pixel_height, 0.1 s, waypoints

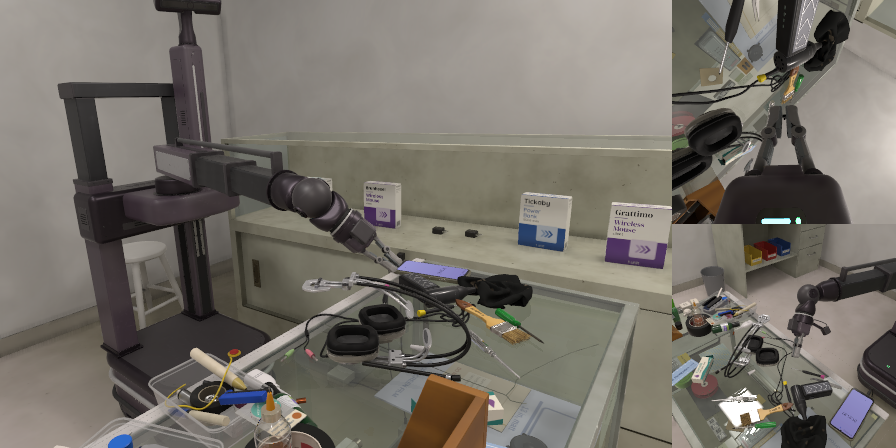R 97 296 799, 75 65 -7, 61 -65 45, 4. Camera 396, -1 26 97, 100 3 0

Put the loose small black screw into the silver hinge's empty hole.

R374245139559557463497
